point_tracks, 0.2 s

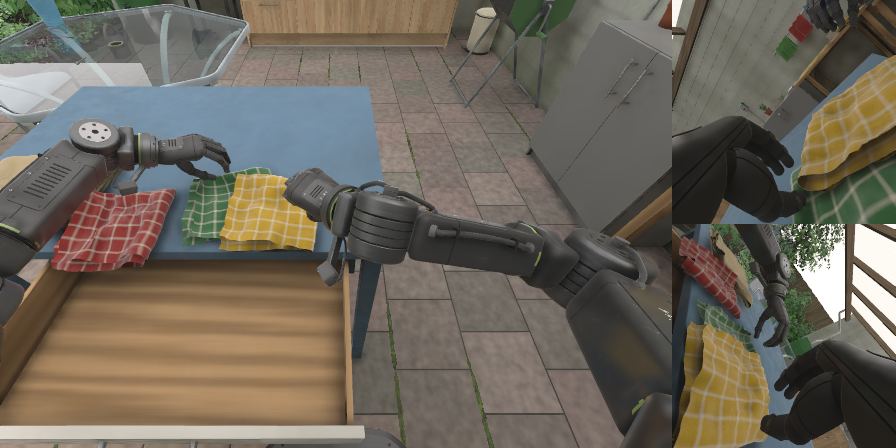R -51 -29 497, -12 13 99, -76 -65 -1, 26, tips 13 20 105, 17 58 106, 3 59 105, -11 59 102, -23 60 91. L -251 -111 628, 41 35 84, -84 49 21, 24, tips 12 -21 104, 18 -57 105, 3 -58 105, -11 -58 102, -23 -60 91. Base. Head 0 50. Camera 1270, 0 -64 -77
0: (306.1, 188.7, 0.379)
1: (314.8, 214.5, 0.498)
2: (294.2, 197.0, 0.497)
3: (0.013, 0.020, 0.105)
4: (0.017, 0.058, 0.106)
5: (0.003, 0.059, 0.105)
6: (-0.011, 0.059, 0.102)
7: (-0.023, 0.060, 0.091)
10: (167.1, 137.4, 0.527)
11: (209.5, 176.3, 0.633)
12: (225.1, 165.4, 0.624)
13: (0.012, -0.021, 0.104)
14: (0.018, -0.057, 0.105)
15: (0.003, -0.058, 0.105)
16: (-0.011, -0.058, 0.102)
17: (-0.023, -0.060, 0.091)
base: (0.000, 0.000, 0.000)
head: (0.000, 0.871)

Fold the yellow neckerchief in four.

0: (305.9, 188.9, 0.379)
1: (314.7, 214.6, 0.498)
2: (294.1, 197.1, 0.497)
6: (-0.010, 0.059, 0.102)
10: (166.9, 136.6, 0.522)
11: (209.7, 175.7, 0.628)
12: (223.7, 165.7, 0.621)
13: (0.012, -0.024, 0.104)
14: (0.018, -0.054, 0.105)
15: (0.003, -0.054, 0.105)
16: (-0.011, -0.054, 0.102)
17: (-0.023, -0.056, 0.091)
head: (-0.003, 0.871)
